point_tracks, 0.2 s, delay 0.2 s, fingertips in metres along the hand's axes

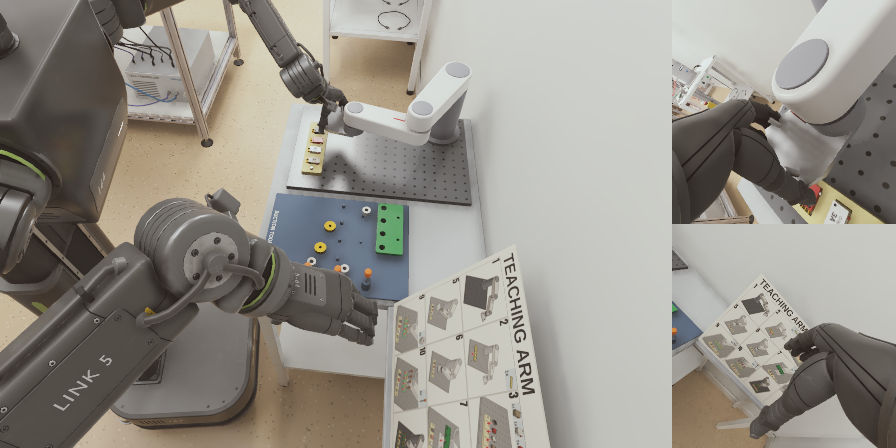R -16 104 478, -1 57 82, 100 -3 4, 81, tips 13 -10 103, 18 89 104, 3 90 105, -11 90 102, -24 88 86. L -11 -261 1058, -3 58 82, -58 66 -49, 77, tips 13 5 105, 20 -85 104, 6 -83 105, -11 -74 102, -23 -76 91. Base. Camera 807, 2 -57 -82
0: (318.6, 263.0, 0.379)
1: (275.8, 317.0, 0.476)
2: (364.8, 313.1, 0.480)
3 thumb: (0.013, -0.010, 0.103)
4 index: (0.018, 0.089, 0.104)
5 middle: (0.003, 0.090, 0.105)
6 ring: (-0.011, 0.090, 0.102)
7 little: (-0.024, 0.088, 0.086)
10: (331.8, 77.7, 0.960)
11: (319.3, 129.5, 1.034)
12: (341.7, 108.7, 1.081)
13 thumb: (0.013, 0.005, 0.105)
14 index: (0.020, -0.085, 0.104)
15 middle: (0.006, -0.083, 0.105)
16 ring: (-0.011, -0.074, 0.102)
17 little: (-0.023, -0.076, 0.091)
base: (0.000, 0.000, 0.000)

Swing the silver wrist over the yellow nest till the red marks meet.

0: (318.7, 262.5, 0.379)
1: (275.9, 316.8, 0.476)
2: (364.9, 312.8, 0.480)
10: (328.1, 80.5, 0.954)
11: (321.0, 131.8, 1.031)
12: (333.8, 111.2, 1.075)
13 thumb: (0.020, -0.045, 0.100)
14 index: (0.017, -0.050, 0.103)
15 middle: (0.004, -0.062, 0.104)
17 little: (-0.023, -0.076, 0.092)
